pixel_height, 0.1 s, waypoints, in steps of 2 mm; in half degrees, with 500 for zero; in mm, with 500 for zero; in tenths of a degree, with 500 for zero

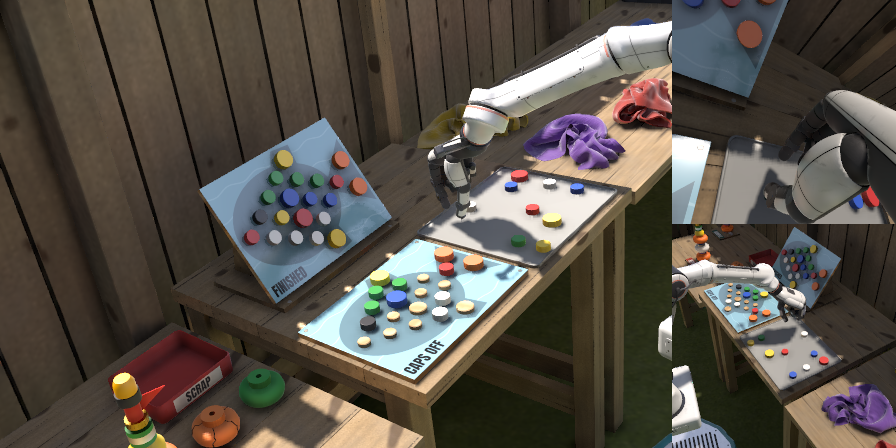R 123 886 1649, 0 100 0, -45 0 89, 20, tips 21 38 176, 21 96 178, 9 61 105, -14 57 93, -30 55 85. Base. Camera 1764, -8 47 88, 99 16 0

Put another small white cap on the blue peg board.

R457199438501507499501t500500500i500499500m500500500r500501499l500500500 B500500500
